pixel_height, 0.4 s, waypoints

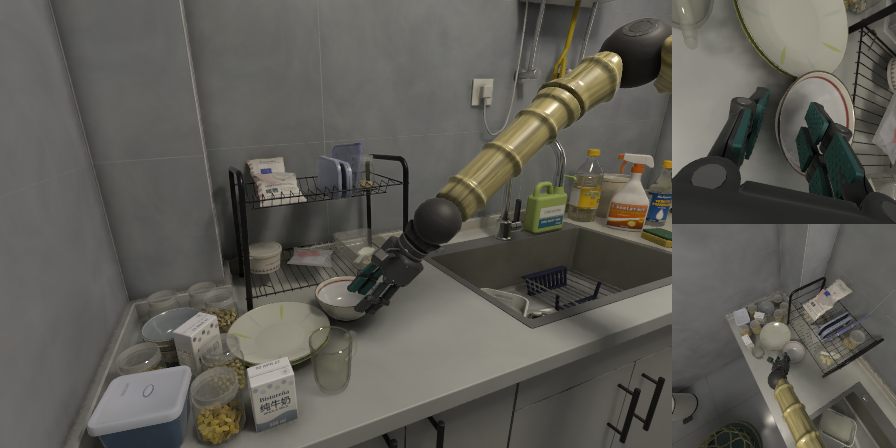R 47 376 639, -58 79 20, -23 -40 89, 42. Camera 469, -1 31 95, 100 4 0

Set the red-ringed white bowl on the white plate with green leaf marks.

R354306062500500500501
